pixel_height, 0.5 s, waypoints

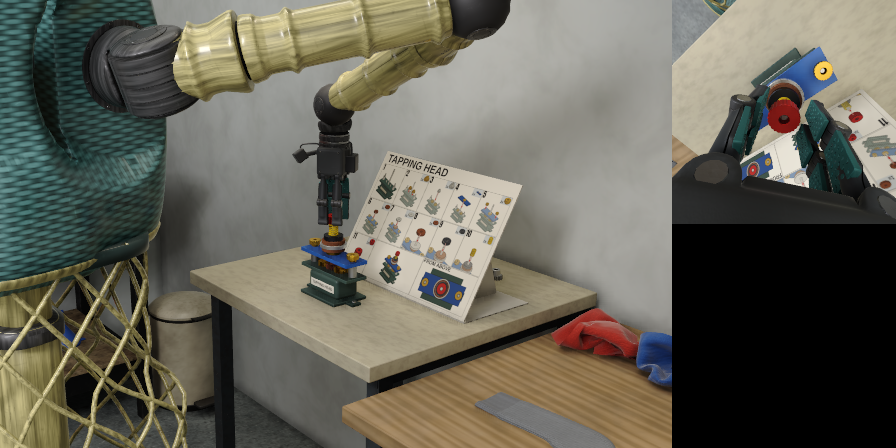R -1 523 1887, 0 100 0, 26 0 97, 43. Base. Camera 708, 0 28 96, 100 -1 0

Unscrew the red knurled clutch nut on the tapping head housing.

R333212185500499500457 B500500500
